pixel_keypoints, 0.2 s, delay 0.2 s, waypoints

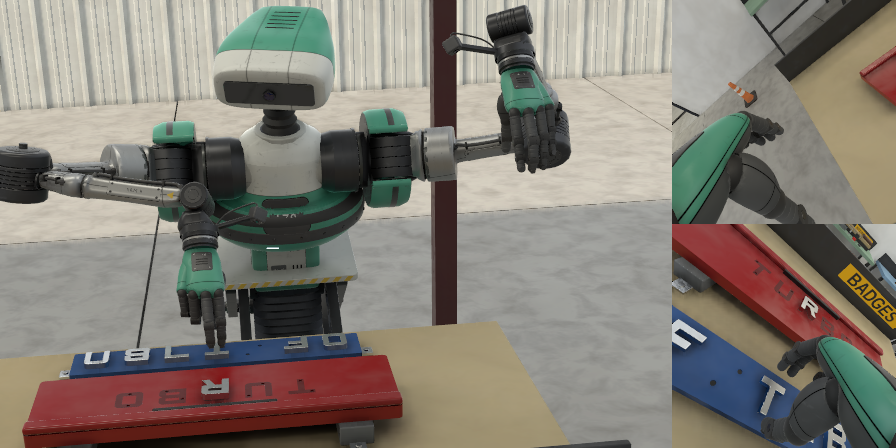R -200 178 1814, 5 95 31, 11 31 -95, 58, tips 15 10 125, 24 83 126, 6 84 125, -10 40 66, -22 39 59. L 291 -112 1769, 4 94 33, -11 -32 94, 96, tips 15 12 123, 21 -106 124, 4 -106 125, -13 -107 122, -28 -104 102. Base. Camera 811, -4 -95 -32

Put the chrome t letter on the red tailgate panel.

R375570502381657501381684504t500500500i500500500m500500500r500500500l500500500 L678287500 B500500500
